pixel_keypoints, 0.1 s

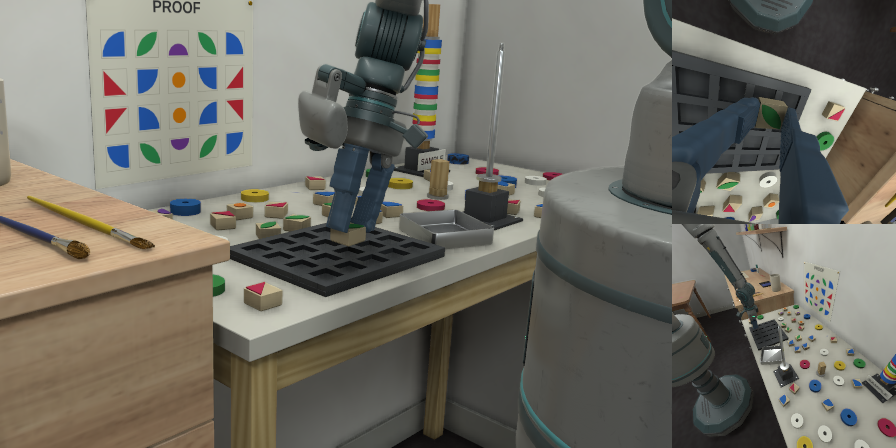R 7 -3 984, -25 97 5, -65 -12 -75, 31. Base. Camera 348, 4 -96 -28

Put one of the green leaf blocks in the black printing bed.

R529376503513509492503507516 B500500500
